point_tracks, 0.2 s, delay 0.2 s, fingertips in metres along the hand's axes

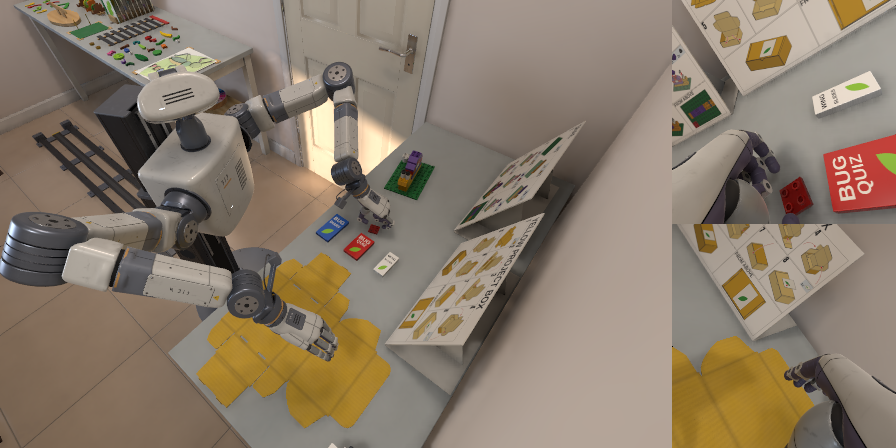R -63 260 819, 2 63 78, 97 17 -16, 96, tips 15 -12 123, 21 106 124, 4 106 125, -13 107 122, -28 104 102. L 127 7 1161, 2 63 78, -93 -27 25, 28, tips 16 -17 106, 16 -77 108, 7 -43 75, -10 -40 66, -21 -39 59. Base. Camera 930, -2 -63 -78
0: (302.8, 313.5, 0.726)
1: (283.8, 330.1, 0.829)
2: (331.9, 341.3, 0.810)
3 thumb: (0.015, -0.012, 0.123)
4 index: (0.021, 0.106, 0.124)
5 middle: (0.004, 0.106, 0.125)
6 ring: (-0.013, 0.107, 0.122)
7 little: (-0.028, 0.104, 0.102)
10: (376.3, 200.5, 1.068)
11: (366.9, 223.3, 1.167)
12: (380.8, 227.3, 1.156)
13 thumb: (0.016, -0.017, 0.106)
14 index: (0.016, -0.077, 0.108)
15 middle: (0.007, -0.043, 0.075)
16 ring: (-0.010, -0.040, 0.066)
17 little: (-0.021, -0.039, 0.059)
base: (0.000, 0.000, 0.000)

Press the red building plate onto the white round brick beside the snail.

0: (302.8, 313.6, 0.725)
1: (283.8, 330.2, 0.828)
2: (331.9, 341.3, 0.810)
10: (376.1, 202.6, 1.075)
11: (366.8, 225.0, 1.174)
12: (380.7, 229.0, 1.162)
